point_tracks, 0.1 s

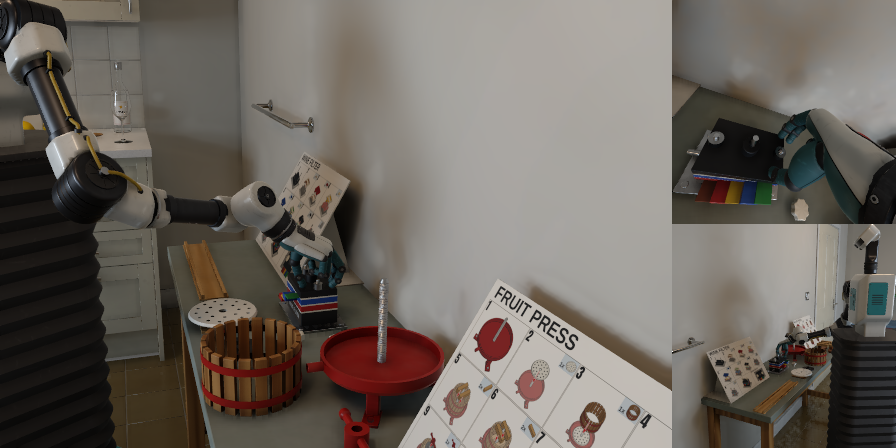R -39 119 1388, 7 90 44, 100 -8 1, 46, tips 15 17 124, 24 78 125, 6 78 125, -10 41 61, -22 40 54. Base. Camera 596, 1 -96 -27
0: (311.3, 228.8, 1.336)
1: (300.5, 281.3, 1.388)
2: (331.9, 278.7, 1.389)
3: (0.015, 0.017, 0.124)
4: (0.024, 0.078, 0.125)
5: (0.006, 0.078, 0.125)
6: (-0.010, 0.041, 0.061)
7: (-0.022, 0.040, 0.054)
base: (0.000, 0.000, 0.000)

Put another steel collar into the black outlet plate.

0: (311.3, 228.8, 1.336)
1: (299.9, 281.4, 1.388)
2: (332.3, 278.7, 1.389)
3: (0.015, 0.015, 0.124)
4: (0.024, 0.079, 0.125)
6: (-0.010, 0.041, 0.063)
7: (-0.021, 0.039, 0.057)
